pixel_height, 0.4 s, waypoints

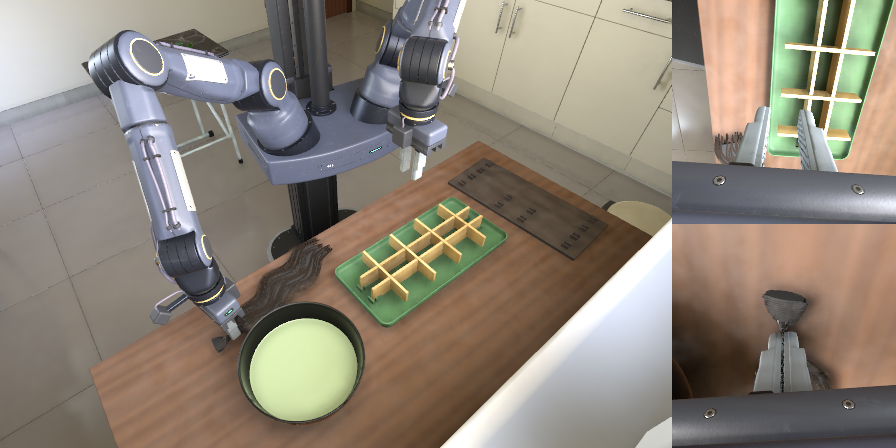R -233 734 409, 16 98 -10, -72 18 67, 1. L 133 529 653, 0 100 0, 60 0 -80, 24. Base. Camera 748, -3 72 69, 100 4 0

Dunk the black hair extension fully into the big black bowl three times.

R232328022501502501499 L413163219500496500500 B500500500
